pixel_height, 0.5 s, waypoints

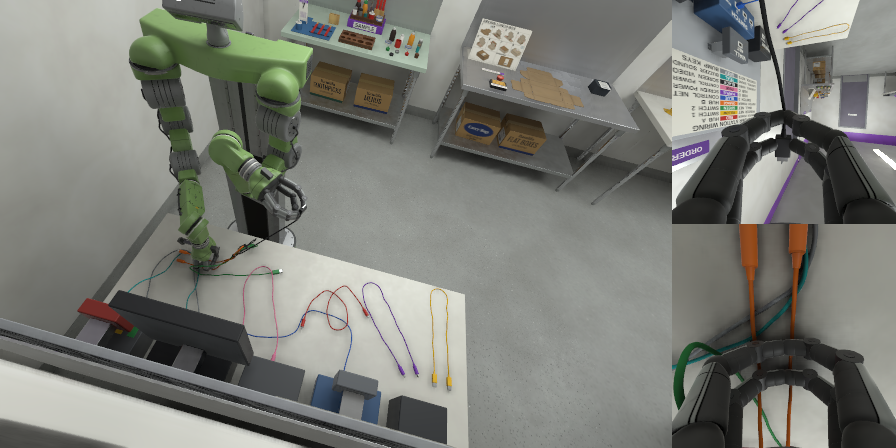R -344 1123 568, 1 100 0, 19 0 98, 0, tips 18 -4 131, 18 5 131, -18 5 131, -18 -4 131. L -13 658 499, 79 31 -52, 55 0 84, 0, tips 19 4 146, 18 -5 146, -18 -15 145, -18 14 146. Base. Camera 1124, 11 81 58, 99 -14 0

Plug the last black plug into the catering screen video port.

R208262000500500500500t500523478i500465465m500465465r500534464 L296211466500500500500t500462470i500550449m500551459r500449457 B500500500
